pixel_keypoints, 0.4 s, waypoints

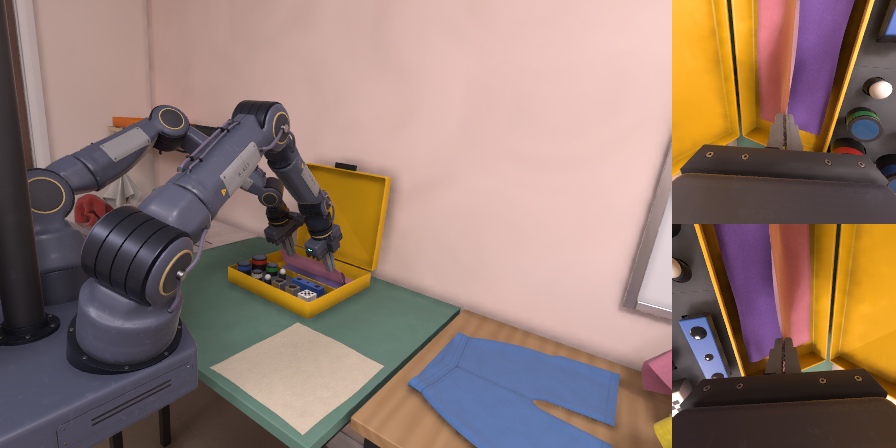R -17 124 1156, 18 80 57, 58 -56 59, 2. L -143 87 1247, 18 80 58, -59 56 -59, 2. Base. Camera 502, 8 -96 -27

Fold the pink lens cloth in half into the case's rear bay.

R480527490485579488491569493 L438506491446556489452547493 B500500500
